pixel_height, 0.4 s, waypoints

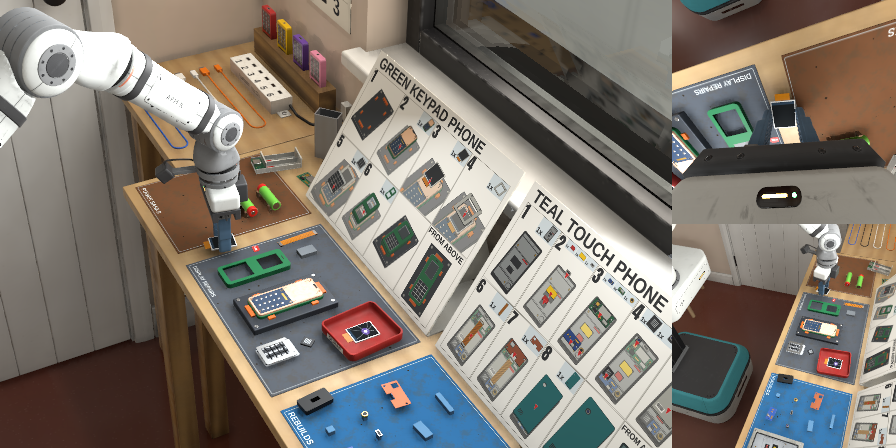R -184 1112 1428, -1 100 0, -29 0 96, 33. Camera 1133, 1 60 80, 100 -1 0

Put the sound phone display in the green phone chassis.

R242237051500499500494
